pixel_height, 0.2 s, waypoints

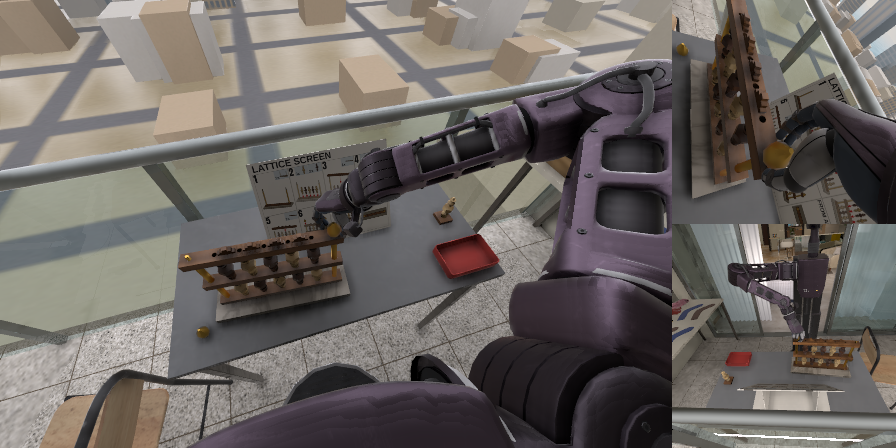R -6 439 302, 7 100 -4, -84 8 54, 36, tips 13 14 104, 20 63 105, 6 64 105, -8 34 55, -18 33 50. Base. Head -15 54. Camera 721, 0 81 58, 100 0 0

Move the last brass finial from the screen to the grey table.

R333227282500500500491t500505500i500496500m500495500r500500500l501500499 B500500500
